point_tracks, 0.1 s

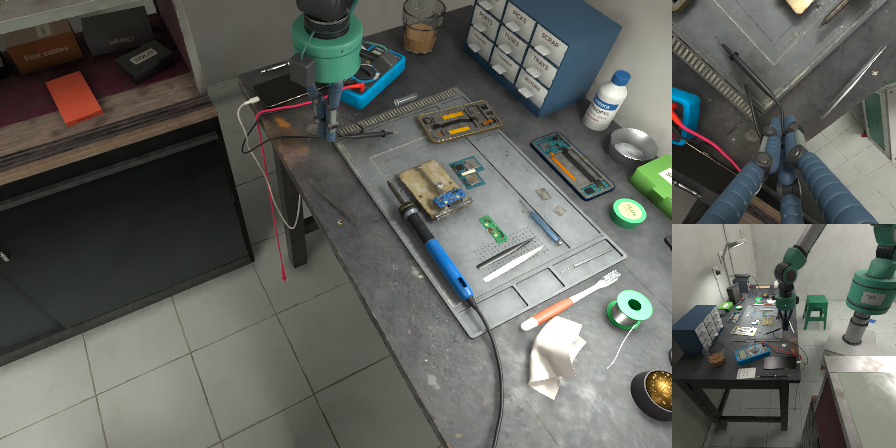R -13 -161 834, 0 58 81, 44 73 -52, 5. Camera 1395, 0 -58 -81
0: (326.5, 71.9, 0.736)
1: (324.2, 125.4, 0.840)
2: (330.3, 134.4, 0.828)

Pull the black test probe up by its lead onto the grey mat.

0: (322.5, 89.6, 0.757)
1: (321.2, 140.4, 0.860)
2: (326.0, 147.7, 0.850)
